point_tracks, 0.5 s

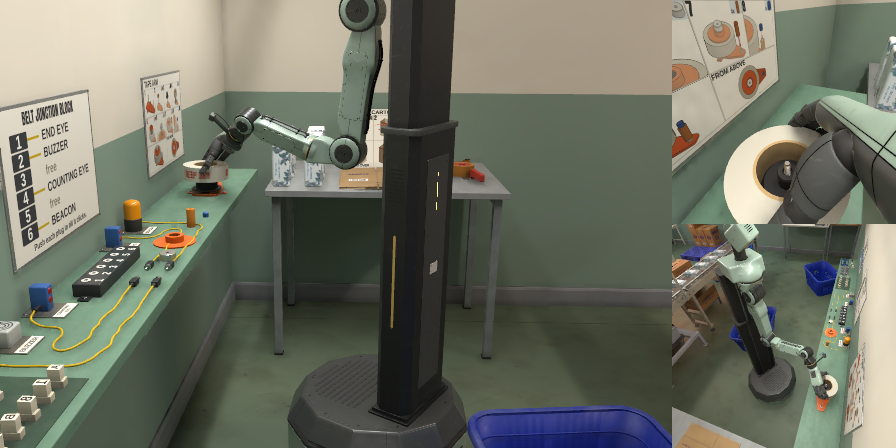R -446 -194 2248, -60 78 17, -11 -29 95, 115, tips 21 -28 140, 27 137 143, 5 135 145, -16 132 142. Base. Camera 533, 1 -96 -28
0: (223.7, 137.4, 2.227)
1: (201.8, 170.1, 2.183)
2: (204.8, 161.7, 2.312)
3: (0.021, -0.028, 0.140)
4: (0.027, 0.137, 0.143)
5: (0.005, 0.135, 0.145)
6: (-0.016, 0.132, 0.142)
base: (0.000, 0.000, 0.000)

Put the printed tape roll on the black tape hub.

0: (224.4, 146.7, 2.236)
1: (202.6, 179.4, 2.192)
2: (205.6, 170.6, 2.320)
3: (0.017, -0.016, 0.144)
4: (0.025, 0.118, 0.149)
5: (0.007, 0.121, 0.148)
6: (-0.014, 0.122, 0.145)
